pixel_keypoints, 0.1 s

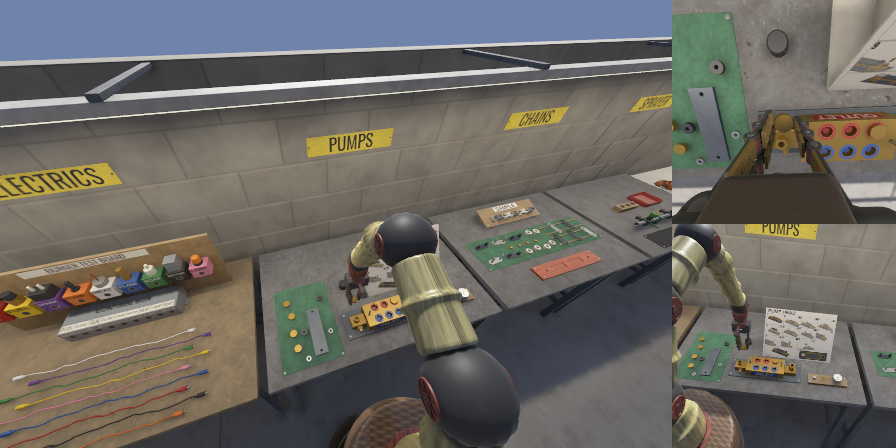R 82 333 1014, -1 72 70, 96 -19 22, 30. Base. Camera 1058, 0 -72 -69

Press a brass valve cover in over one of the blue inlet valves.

R532588485528610489532609483 B500500500
